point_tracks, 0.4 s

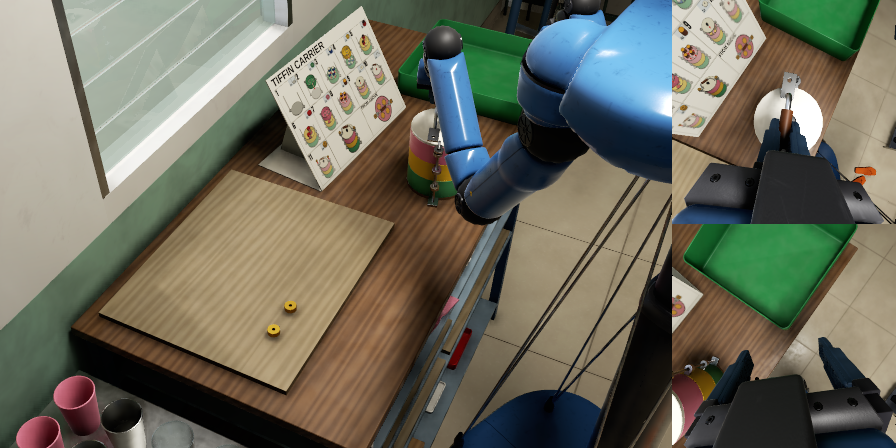R 510 -397 1965, -13 39 91, 95 -21 23, 94. L 231 -285 1801, 9 31 95, 98 13 -13, 15. Base. Camera 2122, 0 -73 -68
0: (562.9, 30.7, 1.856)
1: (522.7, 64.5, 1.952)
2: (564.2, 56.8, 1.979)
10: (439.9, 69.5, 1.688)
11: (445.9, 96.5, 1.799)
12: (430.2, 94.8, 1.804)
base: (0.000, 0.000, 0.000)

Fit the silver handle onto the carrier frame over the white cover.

0: (563.0, 30.7, 1.856)
1: (522.8, 64.5, 1.952)
2: (564.3, 56.8, 1.978)
10: (447.4, 65.8, 1.696)
11: (451.9, 92.3, 1.808)
12: (439.2, 90.9, 1.812)
